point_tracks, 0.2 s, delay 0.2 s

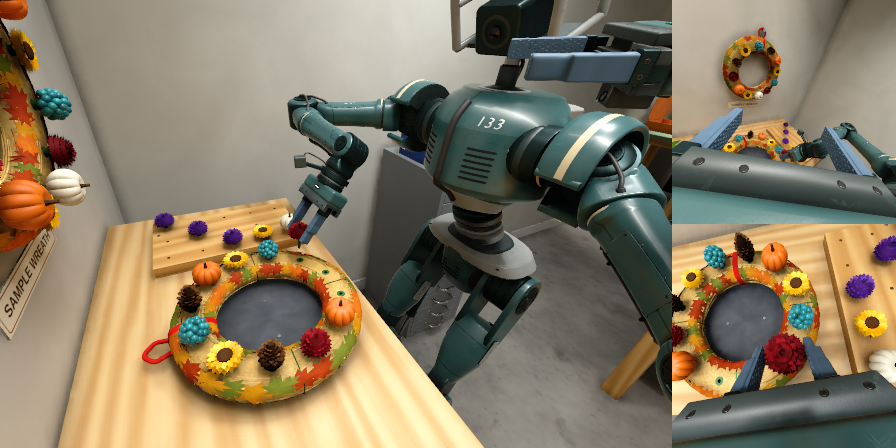R -82 16 681, -54 83 14, -53 -46 71, 52. L 198 -171 311, -95 -14 27, 30 -57 76, 110. Base. Camera 473, 5 -86 -51
0: (327.4, 184.9, 0.664)
1: (305.9, 238.4, 0.655)
2: (291.6, 222.8, 0.706)
10: (676.4, 54.0, 0.279)
11: (518.7, 47.1, 0.361)
12: (543.4, 67.2, 0.262)
base: (0.000, 0.000, 0.000)

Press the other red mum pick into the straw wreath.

0: (327.5, 192.3, 0.667)
1: (305.1, 244.6, 0.661)
2: (292.8, 230.7, 0.705)
10: (676.0, 53.6, 0.279)
11: (518.6, 46.8, 0.361)
12: (543.1, 66.7, 0.262)
